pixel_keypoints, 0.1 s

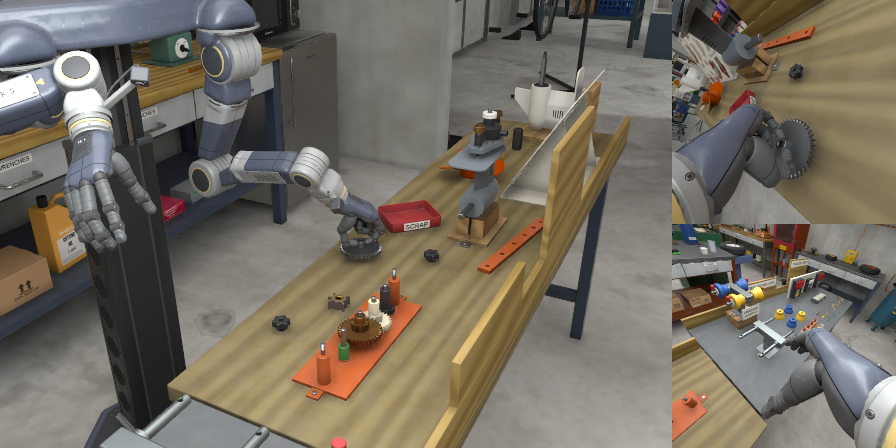R -287 -4 950, 47 84 27, -13 36 -92, 96, tips 15 -12 123, 21 106 124, 4 106 125, -13 107 122, -28 104 102. L 56 50 1513, -1 85 53, -95 16 -27, 7, tips 18 -31 107, 18 -61 109, 7 -45 62, -10 -43 56, -22 -42 51. Base. Camera 735, -2 -90 -44

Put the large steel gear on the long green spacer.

R250384500t500500500i500500500r500500500 L525449479518521481527519480t503476485i506524483m500500501r500500500l500500500 B500500500
